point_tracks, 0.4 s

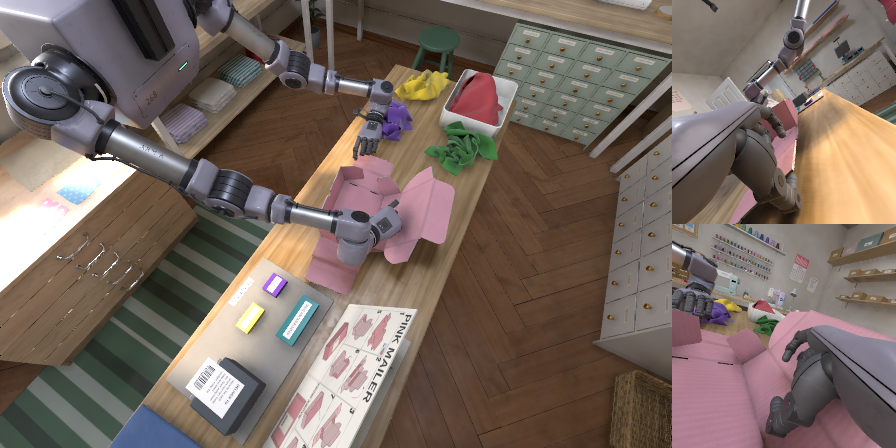R 147 -21 934, 16 -2 99, 78 -61 -14, 33, tips 15 13 111, 24 80 113, 5 44 75, -11 40 66, -27 38 59. L 86 -235 1099, -17 90 41, 26 -35 90, 33, tips 15 -13 111, 24 -79 113, 5 -44 75, -11 -40 66, -27 -38 59. Base. Camera 1669, -2 -50 -87
0: (382.3, 216.3, 0.816)
1: (375.6, 221.5, 0.938)
2: (389.5, 211.0, 0.931)
3: (0.015, 0.013, 0.111)
4: (0.024, 0.080, 0.113)
5: (0.005, 0.044, 0.075)
6: (-0.011, 0.040, 0.066)
7: (-0.027, 0.038, 0.059)
10: (365.6, 124.2, 1.051)
11: (360.0, 157.0, 1.123)
12: (357.2, 159.4, 1.076)
13: (0.015, -0.013, 0.111)
14: (0.024, -0.079, 0.113)
15: (0.005, -0.044, 0.075)
16: (-0.011, -0.040, 0.066)
17: (-0.027, -0.038, 0.059)
base: (0.000, 0.000, 0.000)

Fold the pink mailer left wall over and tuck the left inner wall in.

0: (368.6, 209.5, 0.810)
1: (362.0, 218.1, 0.931)
2: (374.8, 206.2, 0.928)
4: (0.024, 0.079, 0.112)
7: (-0.027, 0.038, 0.060)
10: (364.9, 125.6, 1.049)
11: (359.3, 158.6, 1.120)
12: (356.4, 160.9, 1.073)
13: (0.015, -0.014, 0.111)
